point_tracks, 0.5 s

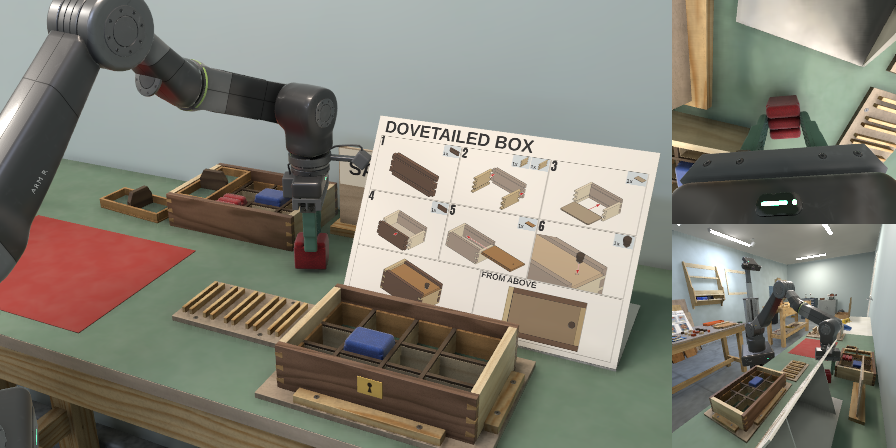R -39 22 1402, 2 91 42, -10 42 -90, 46. Base. Camera 1504, -2 -91 -42
0: (309.4, 169.7, 1.352)
1: (314.3, 228.0, 1.432)
2: (309.3, 244.8, 1.372)
base: (0.000, 0.000, 0.000)

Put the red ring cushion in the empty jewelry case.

0: (301.8, 133.3, 1.306)
1: (305.9, 196.5, 1.382)
2: (303.5, 210.1, 1.332)
